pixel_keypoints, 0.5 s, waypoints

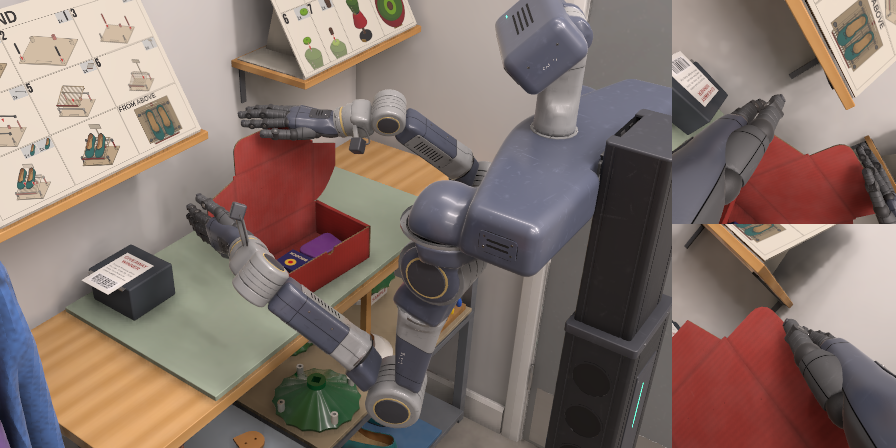R -111 -140 1689, -56 59 58, -81 -54 -24, 28, tips 55 104 74, 27 141 100, 4 153 102, -18 144 98, -39 120 89. L -163 -34 1519, 30 -52 80, 93 -1 -36, 30, tips 56 -104 74, 26 -143 97, 4 -153 102, -17 -145 97, -39 -121 88. Base. Camera 1033, 0 -85 -53

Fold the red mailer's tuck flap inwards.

R493358492465422493448404493t501500500i500503496m500500500r500500500l499503496 L384518507422465508400466506t500500501i501499500m500500500r500501501l499498497 B500500500
